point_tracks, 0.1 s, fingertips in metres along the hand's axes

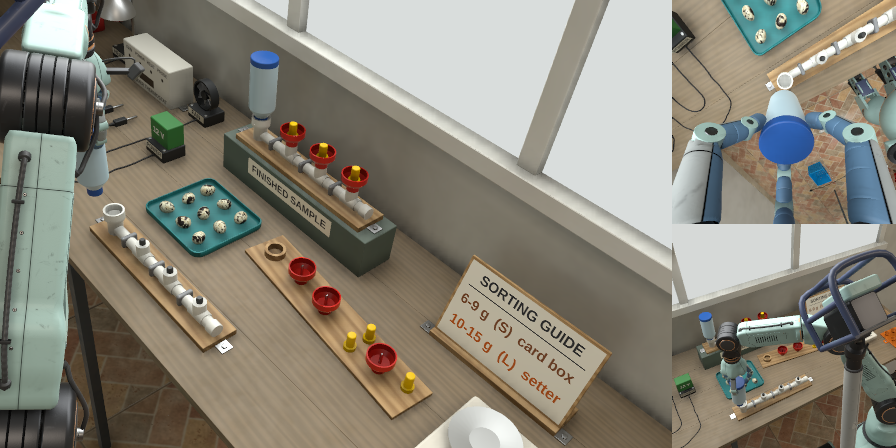R -429 -160 1175, -12 75 64, -29 59 -75, 50, tips 0 -31 146, 30 18 146, -29 17 146. Base. Camera 927, 12 -76 -64
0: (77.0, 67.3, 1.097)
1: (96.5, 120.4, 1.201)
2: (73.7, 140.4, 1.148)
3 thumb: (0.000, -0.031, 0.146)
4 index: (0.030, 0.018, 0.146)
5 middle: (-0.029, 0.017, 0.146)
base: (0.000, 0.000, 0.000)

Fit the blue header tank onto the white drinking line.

0: (79.7, 69.0, 1.100)
1: (96.6, 123.9, 1.198)
2: (78.7, 139.7, 1.157)
3 thumb: (0.000, -0.018, 0.142)
4 index: (0.014, 0.008, 0.141)
5 middle: (-0.014, 0.008, 0.141)
